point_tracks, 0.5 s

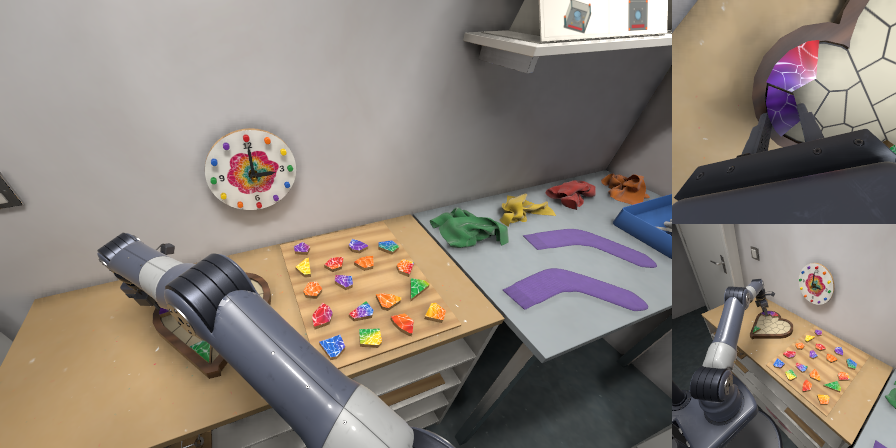R -442 212 797, 1 67 74, 100 1 -2, 39. Base. Camera 709, 0 -78 -63
0: (145.8, 279.0, 0.708)
1: (156.1, 303.1, 0.798)
2: (178.3, 303.6, 0.796)
base: (0.000, 0.000, 0.000)

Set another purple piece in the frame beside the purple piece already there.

0: (144.8, 278.8, 0.710)
1: (157.0, 302.9, 0.799)
2: (175.6, 303.3, 0.798)
